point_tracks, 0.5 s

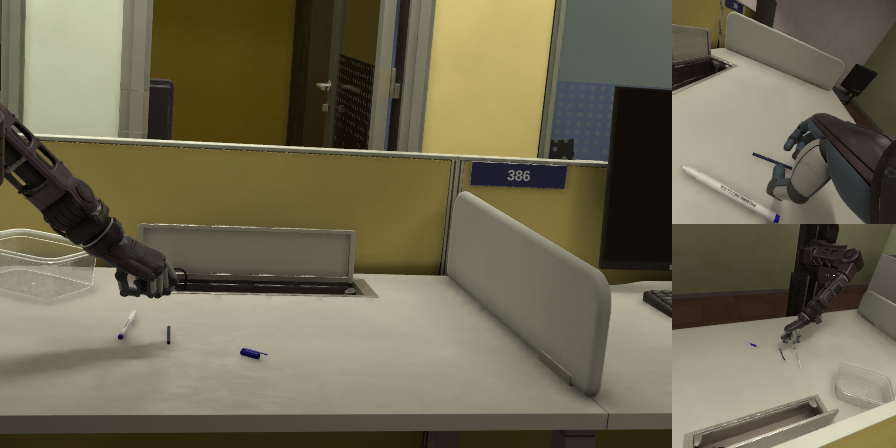R -287 113 1717, 1 85 53, 100 -1 -1, 12, tips 14 22 90, 14 57 91, 5 37 62, -8 34 55, -18 33 50. Camera 545, 8 -98 -20
0: (140.0, 230.5, 1.654)
1: (137.3, 296.9, 1.717)
2: (158.4, 296.8, 1.717)
3: (0.014, 0.022, 0.090)
4: (0.014, 0.057, 0.091)
5: (0.005, 0.037, 0.062)
6: (-0.008, 0.034, 0.055)
7: (-0.018, 0.033, 0.050)

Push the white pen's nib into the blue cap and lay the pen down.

0: (128.6, 244.1, 1.717)
1: (118.3, 317.4, 1.748)
2: (135.7, 318.4, 1.748)
3: (0.014, 0.024, 0.090)
4: (0.015, 0.054, 0.092)
5: (0.005, 0.037, 0.063)
6: (-0.008, 0.034, 0.056)
